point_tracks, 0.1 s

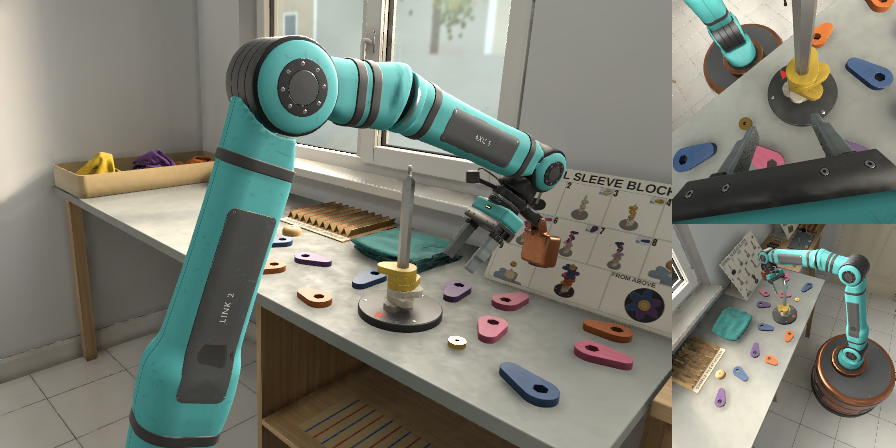R 241 65 1008, -61 79 8, -25 -29 92, 73. Base. Camera 467, 3 -96 -28
0: (500.1, 207.6, 0.998)
1: (472.2, 265.7, 0.965)
2: (449.4, 248.8, 1.051)
base: (0.000, 0.000, 0.000)

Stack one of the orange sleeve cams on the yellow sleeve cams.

0: (523.8, 206.6, 1.017)
1: (523.8, 269.5, 0.968)
2: (478.6, 256.0, 1.029)
